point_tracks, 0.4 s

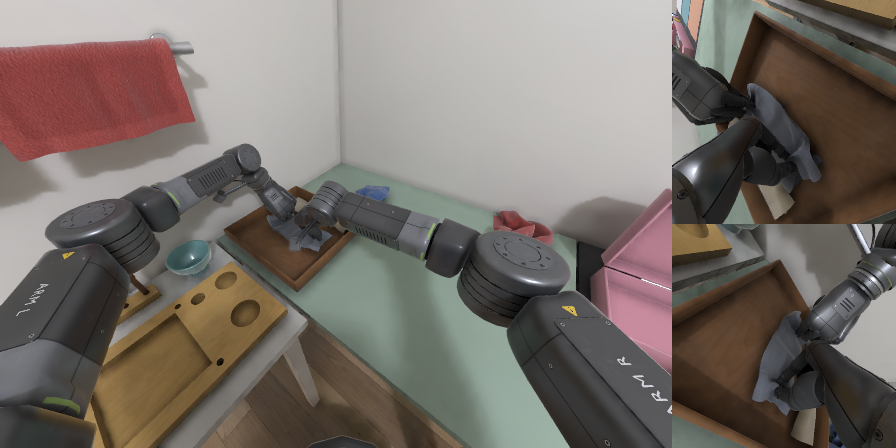R -59 36 652, 23 55 80, -78 -39 49, 0, tips 13 37 125, 17 51 126, 6 45 63, -10 43 56, -22 42 51. L -168 -20 717, 0 31 95, -74 -65 21, 0, tips 16 -38 125, 16 -53 126, 7 -45 63, -10 -43 56, -22 -42 51. Base. Head 12 32. Camera 1262, -3 -75 -66
0: (300.1, 211.1, 0.556)
1: (317.3, 236.9, 0.647)
2: (312.3, 234.0, 0.657)
3: (0.013, 0.037, 0.125)
4: (0.017, 0.051, 0.126)
5: (0.006, 0.045, 0.063)
6: (-0.010, 0.043, 0.056)
7: (-0.022, 0.042, 0.051)
10: (272.7, 201.7, 0.603)
11: (280.3, 214.7, 0.719)
12: (284.6, 218.6, 0.715)
13: (0.016, -0.038, 0.125)
14: (0.016, -0.053, 0.126)
15: (0.007, -0.045, 0.063)
16: (-0.010, -0.043, 0.056)
17: (-0.022, -0.042, 0.051)
base: (0.000, 0.000, 0.000)
head: (0.202, 0.550)

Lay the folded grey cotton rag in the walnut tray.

0: (300.4, 211.1, 0.556)
1: (317.6, 236.9, 0.648)
2: (312.5, 234.0, 0.658)
3: (0.018, 0.066, 0.113)
4: (0.022, 0.025, 0.112)
6: (-0.010, 0.043, 0.055)
7: (-0.021, 0.041, 0.051)
10: (273.3, 201.6, 0.605)
11: (280.9, 214.4, 0.721)
12: (285.1, 218.4, 0.717)
13: (0.018, -0.066, 0.112)
14: (0.022, -0.024, 0.112)
